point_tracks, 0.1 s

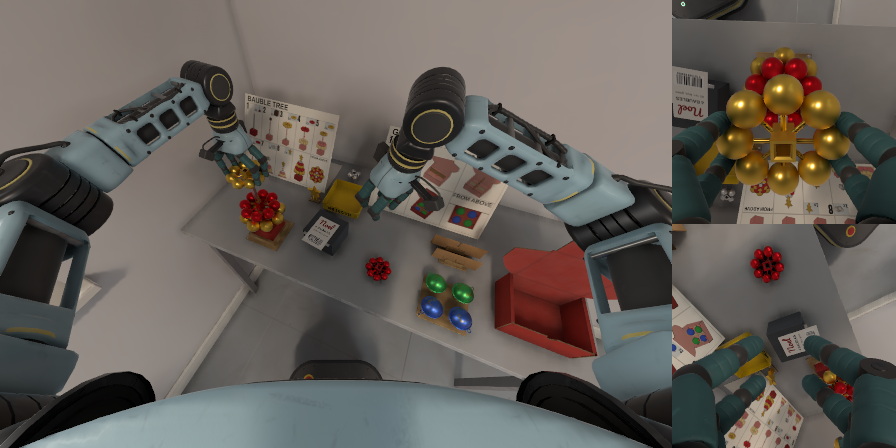R 90 -42 466, -12 43 89, -80 49 -35, 31, tips 19 -23 131, 19 23 131, -19 23 131, -19 -24 131. L -245 -140 608, 0 58 82, -93 -30 21, 80, tips 19 47 130, 19 -49 131, -19 -50 131, -19 48 131. Base. Head 0 54. Camera 700, 0 -58 -81
0: (400.7, 164.2, 0.359)
1: (387.1, 197.2, 0.475)
2: (369.4, 208.4, 0.457)
3: (0.019, -0.023, 0.131)
4: (0.019, 0.023, 0.131)
5: (-0.019, 0.023, 0.131)
6: (-0.019, -0.024, 0.131)
10: (227.4, 130.8, 0.510)
11: (229.4, 166.6, 0.619)
12: (260.5, 176.0, 0.597)
13: (0.019, 0.047, 0.130)
14: (0.019, -0.049, 0.131)
15: (-0.019, -0.050, 0.131)
16: (-0.019, 0.048, 0.131)
base: (0.000, 0.000, 0.000)
head: (-0.001, 0.948)

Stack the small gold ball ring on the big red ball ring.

0: (400.8, 164.2, 0.359)
1: (387.3, 197.1, 0.475)
2: (369.3, 208.4, 0.458)
4: (0.019, 0.024, 0.131)
6: (-0.019, -0.023, 0.131)
10: (230.2, 137.1, 0.524)
11: (234.0, 171.7, 0.631)
12: (259.8, 179.6, 0.612)
13: (0.018, 0.045, 0.131)
14: (0.019, -0.046, 0.131)
15: (-0.019, -0.049, 0.131)
16: (-0.019, 0.047, 0.131)
